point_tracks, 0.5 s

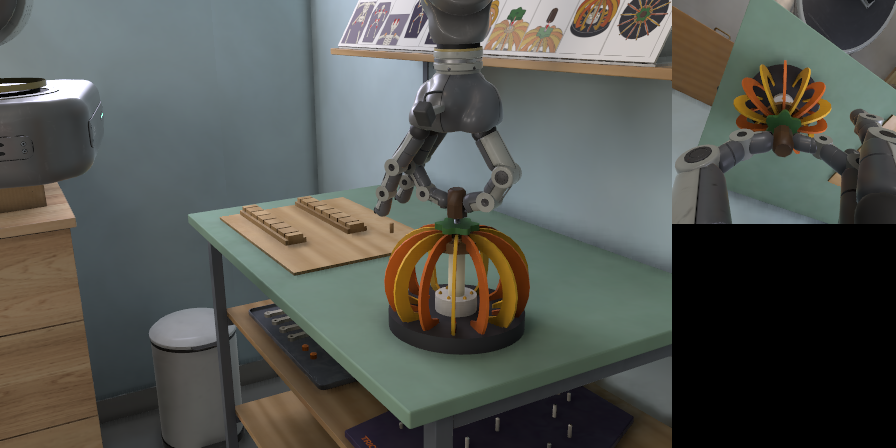R 157 -22 916, 4 95 32, -80 -16 58, 20, tips 0 -24 157, 30 95 176, 0 19 159, -30 100 175. Base. Camera 414, -3 -96 -29
0: (456.3, 114.6, 0.878)
1: (468.7, 208.1, 0.904)
2: (441.5, 203.7, 0.927)
3: (0.000, -0.024, 0.157)
4: (0.030, 0.095, 0.176)
5: (0.000, 0.019, 0.159)
6: (-0.030, 0.100, 0.175)
base: (0.000, 0.000, 0.000)

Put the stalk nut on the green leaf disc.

0: (455.9, 118.2, 0.879)
1: (463.1, 210.8, 0.909)
2: (446.7, 207.6, 0.925)
3: (0.000, -0.009, 0.149)
5: (0.000, -0.006, 0.145)
